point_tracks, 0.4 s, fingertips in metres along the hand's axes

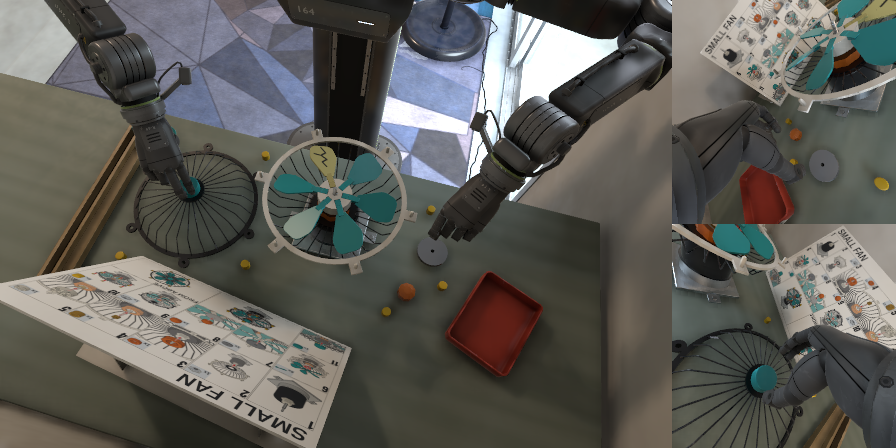R -272 -86 726, -4 42 90, 37 85 -38, 55, tips 12 5 104, 20 73 106, 5 73 105, -8 34 56, -18 33 50. L 184 1 674, -4 43 90, 73 -60 32, 31, tips 14 -8 105, 13 -66 92, 5 -36 62, -8 -34 55, -18 -33 50. Base. Camera 732, 4 -42 -90
0: (157.6, 132.2, 0.618)
1: (176.9, 157.7, 0.741)
2: (186.4, 191.9, 0.712)
3 thumb: (0.012, 0.005, 0.104)
4 index: (0.020, 0.073, 0.106)
5 middle: (0.005, 0.073, 0.105)
6 ring: (-0.008, 0.034, 0.056)
7 little: (-0.018, 0.033, 0.050)
10: (471.5, 186.8, 0.566)
11: (456.5, 214.6, 0.682)
12: (436.6, 233.3, 0.666)
13 thumb: (0.014, -0.008, 0.105)
14 index: (0.013, -0.066, 0.092)
15 middle: (0.005, -0.036, 0.062)
16 ring: (-0.008, -0.034, 0.055)
17 little: (-0.018, -0.033, 0.050)
base: (0.000, 0.000, 0.000)

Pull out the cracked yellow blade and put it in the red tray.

5 middle: (0.005, 0.074, 0.105)
7 little: (-0.017, 0.033, 0.050)
10: (424.1, 143.1, 0.529)
11: (419.6, 186.1, 0.640)
12: (399.8, 198.4, 0.630)
13 thumb: (0.014, -0.017, 0.090)
14 index: (0.015, -0.057, 0.091)
15 middle: (0.005, -0.037, 0.062)
17 little: (-0.018, -0.033, 0.049)
